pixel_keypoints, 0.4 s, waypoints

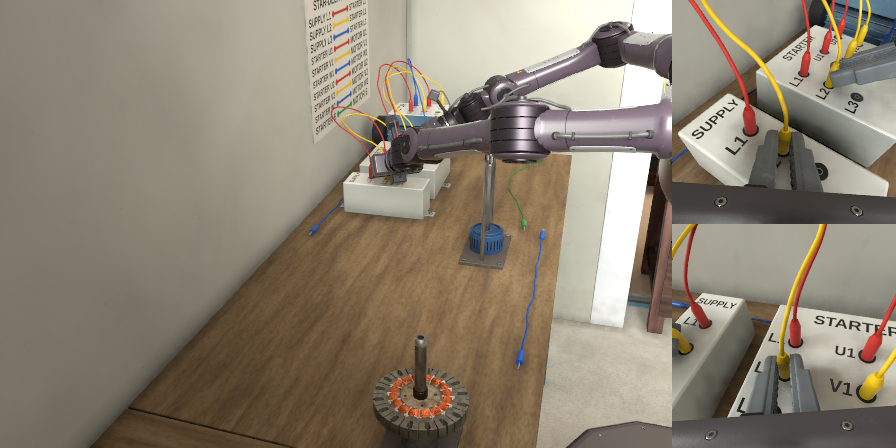R 174 -181 1679, -82 51 25, 1 -43 90, 10. L 125 -126 1570, -11 11 99, 99 -12 12, 10. Base. Camera 667, -5 -90 -43

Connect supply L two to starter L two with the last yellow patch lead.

R606356500568399496566390504 L561407500560420500542423499 B500500500
